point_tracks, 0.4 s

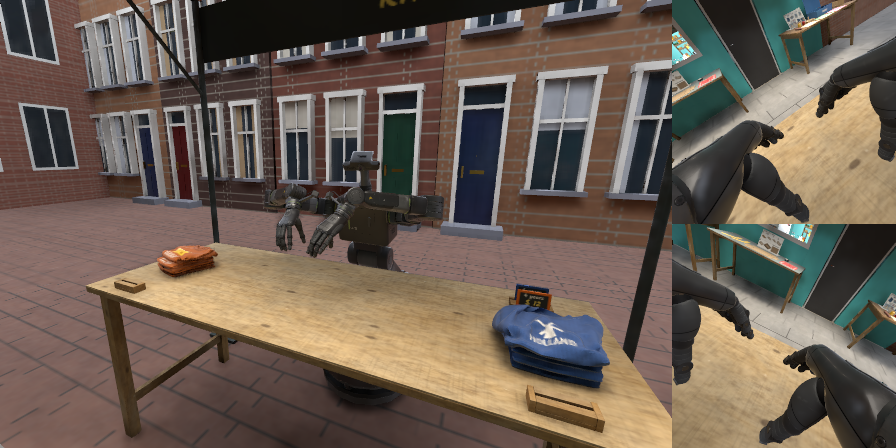R -154 76 1182, 23 97 7, -42 16 -89, 96, tips 15 -10 123, 21 102 126, 4 103 126, -12 104 121, -28 102 103. L -55 89 1121, -23 91 34, 63 -13 77, 96, tips 15 11 123, 21 -105 124, 4 -105 125, -13 -106 122, -28 -104 103. Base. Camera 545, 0 -98 -22
0: (287.7, 212.3, 1.174)
1: (302.8, 239.4, 1.234)
2: (286.6, 246.1, 1.130)
3: (0.015, -0.010, 0.123)
4: (0.021, 0.102, 0.126)
5: (0.004, 0.103, 0.126)
6: (-0.012, 0.104, 0.121)
7: (-0.028, 0.102, 0.103)
10: (327.3, 217.3, 1.079)
11: (330.0, 244.4, 1.165)
12: (308.9, 250.5, 1.076)
13: (0.015, 0.011, 0.123)
14: (0.021, -0.105, 0.124)
15: (0.004, -0.105, 0.125)
16: (-0.013, -0.106, 0.122)
17: (-0.028, -0.104, 0.103)
base: (0.000, 0.000, 0.000)

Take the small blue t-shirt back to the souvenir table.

0: (287.9, 212.3, 1.174)
1: (303.0, 239.4, 1.234)
2: (286.8, 246.0, 1.130)
4: (0.021, 0.103, 0.125)
5: (0.004, 0.104, 0.126)
7: (-0.028, 0.103, 0.103)
10: (327.4, 217.3, 1.079)
11: (330.1, 244.4, 1.165)
12: (309.1, 250.4, 1.076)
13: (0.015, 0.011, 0.124)
14: (0.021, -0.105, 0.125)
16: (-0.013, -0.105, 0.122)
base: (-0.011, 0.127, 0.024)
